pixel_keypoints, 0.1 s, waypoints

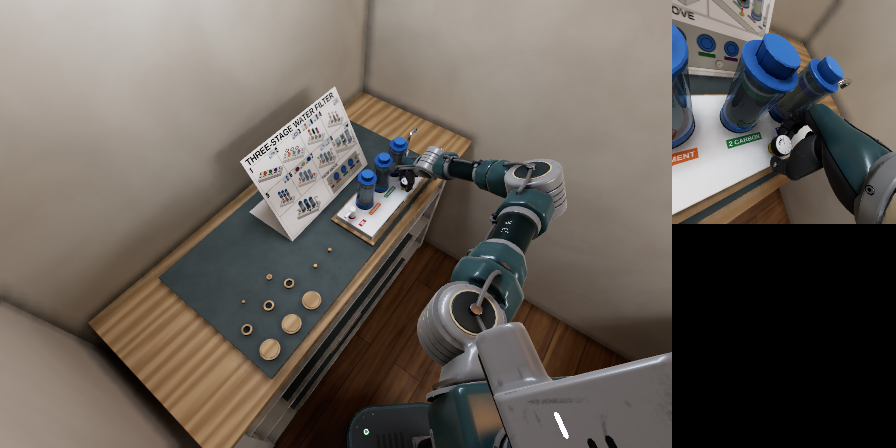R 234 -138 1165, -1 57 82, -12 -82 56, 35, tips 15 22 124, 24 71 125, 6 71 125, -10 40 65, -22 40 59. Base. Camera 954, 0 -57 -82

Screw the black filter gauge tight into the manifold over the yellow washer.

R575398500569442506568432495t500505499i500496499m500496499r500500500l500500500 B500500500
